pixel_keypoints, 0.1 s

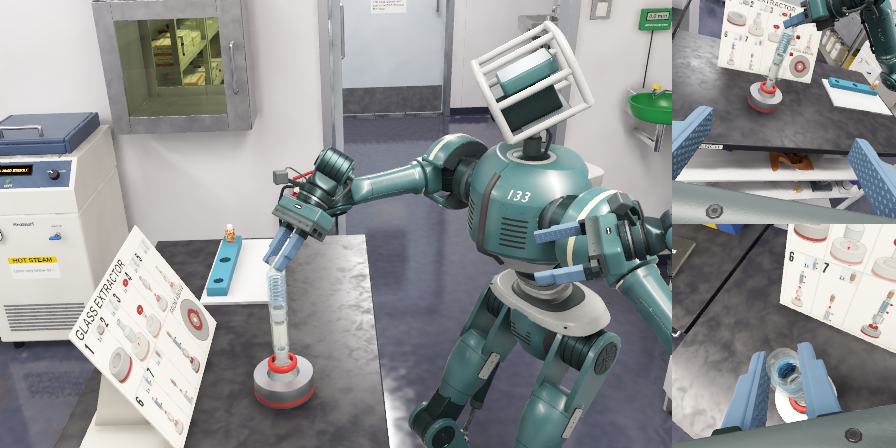R -112 69 1234, -52 85 -11, -65 -31 69, 24. L 337 53 1095, -89 21 40, 24 -53 82, 110. Base. Camera 887, -3 -90 -43

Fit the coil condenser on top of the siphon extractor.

R473478502442562509436557496 L782525500 B500500500
